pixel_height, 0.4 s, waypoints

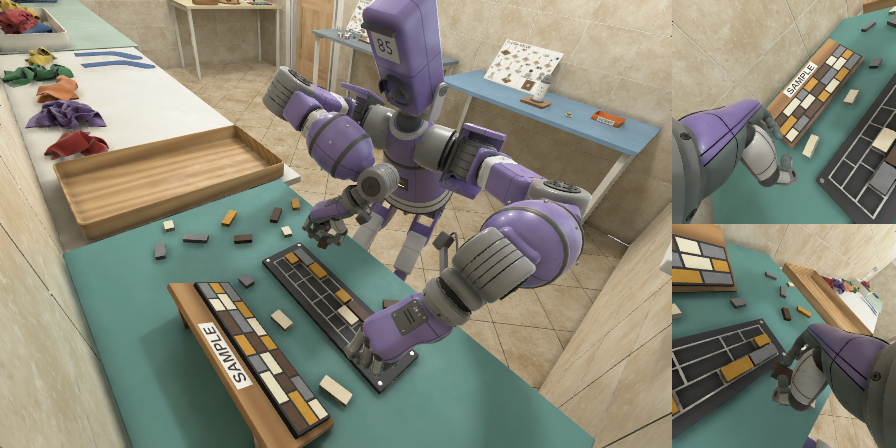R 27 550 582, 4 100 -1, -93 4 36, 9, tips 18 30 107, 18 63 108, 7 44 63, -10 43 56. L 114 466 250, 1 100 1, 94 -2 33, 16, tips 17 -25 107, 17 -68 108, 6 -44 74, -10 -41 66. Base. Camera 605, 7 64 76, 99 -10 0

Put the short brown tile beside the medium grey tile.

R338270055500448497491t500505497i501494497m500500500r500500500 L383371139499506502501t500500500i500500500m500500500r500500500 B500500500
